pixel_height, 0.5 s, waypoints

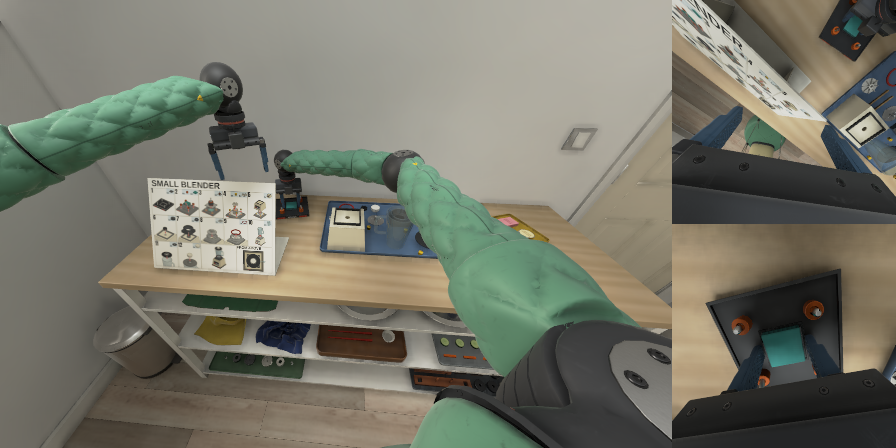R -204 567 871, 0 100 0, 99 0 17, 58. L -261 276 598, 0 100 0, 91 0 42, 110. Base. Camera 596, 0 62 79, 100 0 0

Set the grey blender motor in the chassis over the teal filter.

R292192091500501500501 L243170320 B500500500
